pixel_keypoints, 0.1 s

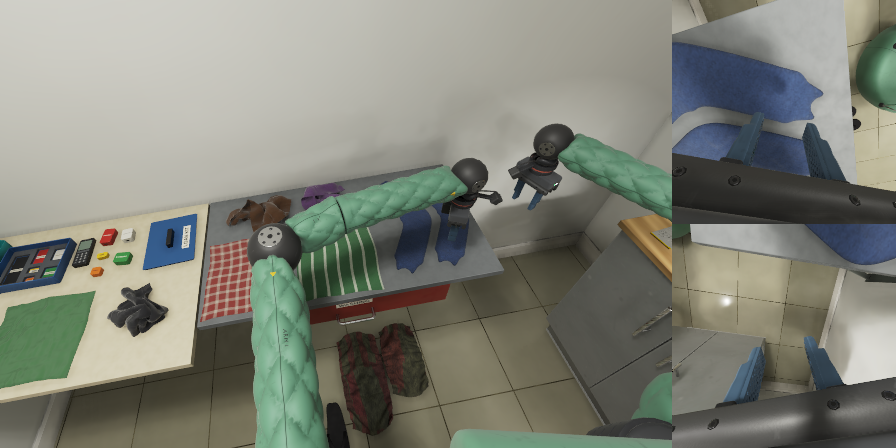R 561 -71 1024, 6 66 75, -51 -63 59, 45. L 341 18 1000, 7 65 76, -32 73 -60, 45. Base. Camera 1645, -7 -65 -75

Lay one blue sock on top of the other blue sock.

R700414499694471500676452500 L624465500 B500500500
